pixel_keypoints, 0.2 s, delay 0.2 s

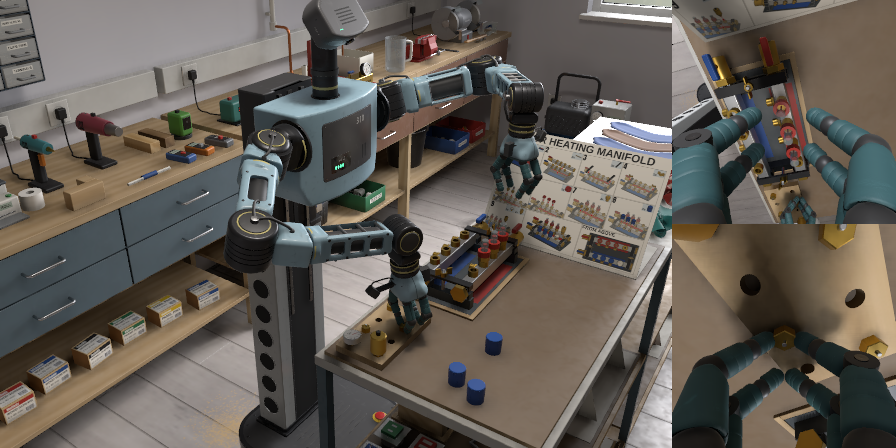R 162 209 1432, 15 85 50, -40 -41 82, 14, tips 19 -14 131, 19 16 131, -19 8 129, -19 -8 129. L 426 -87 1586, 2 89 46, 62 35 -70, 37, tips 19 27 131, 19 -27 131, -19 -26 131, -19 27 131. Base. Camera 889, -2 -89 -46

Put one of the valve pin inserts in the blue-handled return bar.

R575530495582603500577596492t500503499i500495498m500503501r500498501 L682373500i500500500m500500500r500500500 B500500500
